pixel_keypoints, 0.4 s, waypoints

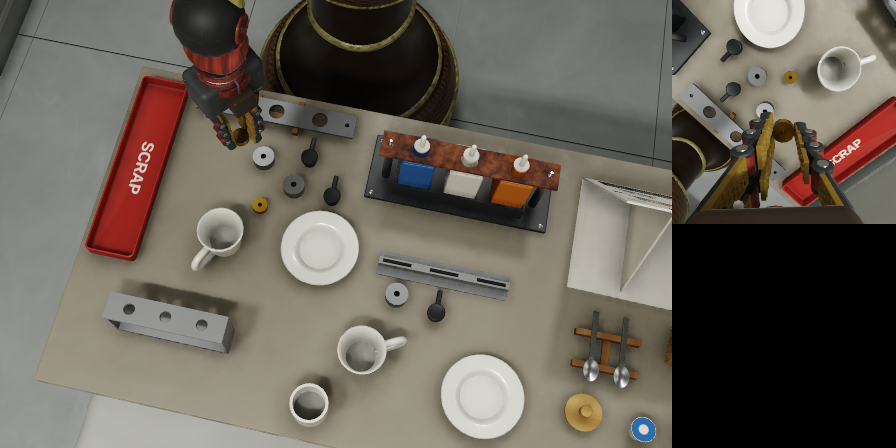R -140 -133 1148, 0 34 94, -79 57 -21, 22. Camera 1221, 0 -34 -94

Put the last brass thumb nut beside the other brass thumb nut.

R384349585405402573382403580
